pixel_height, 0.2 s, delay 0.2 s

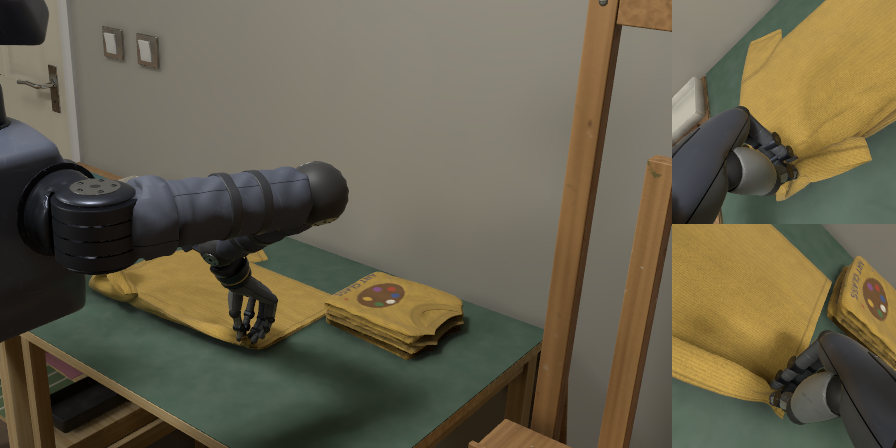R -152 821 1443, -10 99 -13, 63 17 76, 0, tips 15 38 125, 21 51 126, 4 51 125, -12 47 122, -27 49 110. L -446 768 1630, -7 99 -8, -63 -11 -77, 0, tips 15 -40 125, 22 -52 126, 5 -50 126, -12 -47 122, -27 -49 110. Base. Camera 858, 1 38 93, 100 -3 0

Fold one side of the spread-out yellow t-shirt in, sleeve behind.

R247328041488500510500t506544474i497473486m501487493r500501500l500500500 L126249107491500507501t507455472i496528486m500513492r500500500l500500500 B500500500
